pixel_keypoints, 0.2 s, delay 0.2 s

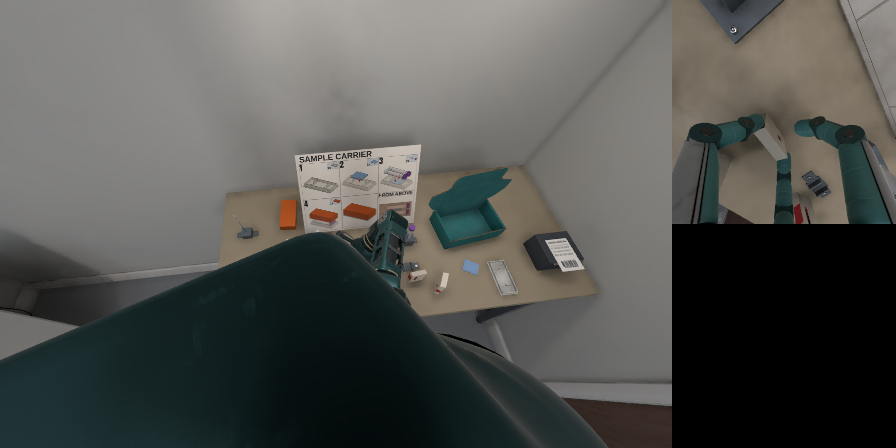R 91 122 926, 0 38 92, 87 -46 19, 46, tips 0 -36 152, 20 11 149, -30 18 152. Base. Head 64 60. Camera 1690, 0 -50 -87

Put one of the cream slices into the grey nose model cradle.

R529533484519553488531543484t500512497i497498499m514492496 B500500500
